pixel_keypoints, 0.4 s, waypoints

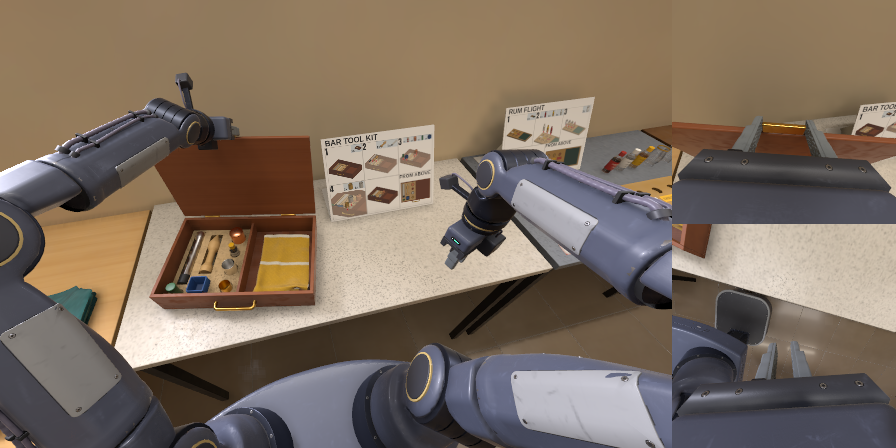R 248 73 544, 0 64 77, 83 -43 36, 19. L -295 -239 684, -2 -27 96, 100 -2 2, 60. Base. Head -14 50. Camera 766, 0 -64 -77

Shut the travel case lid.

R642495500612558501624544500 L348384387392401414361402414 B500501500
